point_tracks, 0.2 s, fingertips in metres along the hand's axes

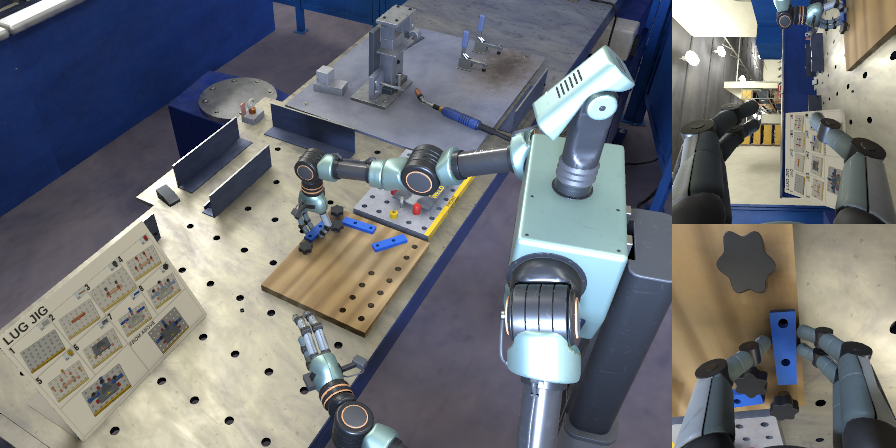R -60 18 1854, 2 74 67, -81 -38 44, 28, tips 0 -24 145, 12 22 146, -12 22 146. L -65 215 1296, -40 -62 67, -2 74 67, 55, tips 0 37 145, 12 -35 146, -12 -35 146. Base. Camera 1283, -3 -74 -67
0: (312.1, 197.4, 1.773)
1: (320.7, 232.6, 1.843)
2: (307.3, 226.1, 1.865)
3 thumb: (0.000, -0.024, 0.145)
4 index: (0.012, 0.022, 0.146)
5 middle: (-0.012, 0.022, 0.146)
10: (326.0, 376.4, 1.215)
11: (302.7, 341.4, 1.322)
12: (302.2, 317.8, 1.271)
13 thumb: (0.000, 0.037, 0.145)
14 index: (0.012, -0.035, 0.146)
15 middle: (-0.012, -0.035, 0.146)
base: (0.000, 0.000, 0.000)

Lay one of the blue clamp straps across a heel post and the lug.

0: (312.0, 197.7, 1.774)
1: (319.3, 232.3, 1.846)
2: (308.3, 226.9, 1.864)
3 thumb: (0.000, -0.019, 0.145)
4 index: (0.012, 0.019, 0.146)
5 middle: (-0.012, 0.017, 0.146)
10: (325.8, 376.1, 1.216)
11: (302.5, 341.4, 1.322)
12: (302.1, 317.5, 1.272)
14 index: (0.012, -0.036, 0.146)
15 middle: (-0.012, -0.036, 0.146)
